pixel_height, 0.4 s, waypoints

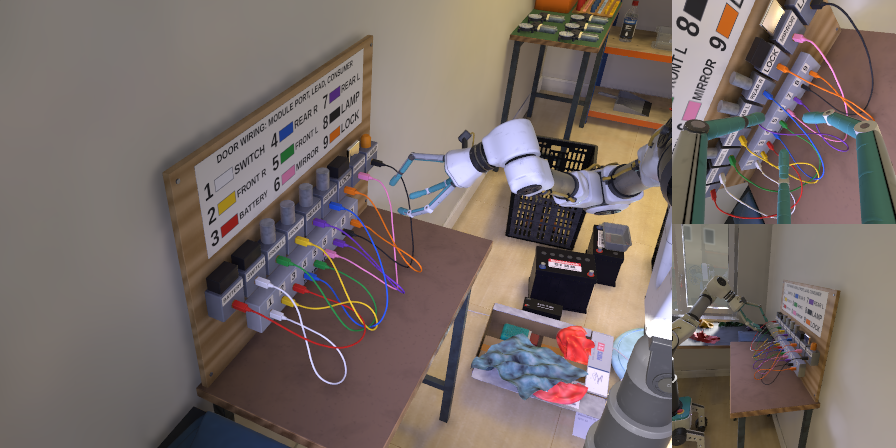R 152 743 1162, -67 65 36, 58 76 -30, 60, tips 0 -36 200, 31 18 199, -31 18 199. Base. Camera 1025, 0 58 82, 100 0 0

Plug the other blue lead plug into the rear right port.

done
